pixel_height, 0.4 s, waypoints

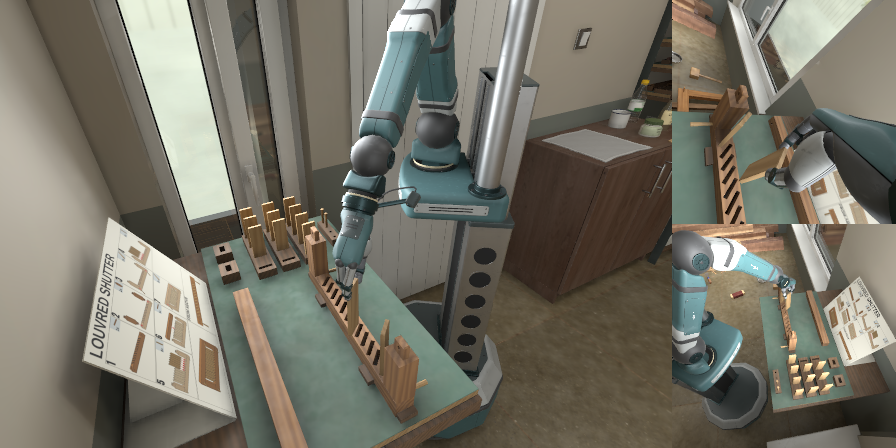R 8 444 490, -4 100 2, -43 0 -90, 19, tips 15 23 124, 15 70 125, 7 44 63. Base. Camera 649, -3 53 85, 100 5 0

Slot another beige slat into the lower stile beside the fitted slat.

R377306193499489499485t500509499i501492498m500500500 B500500500
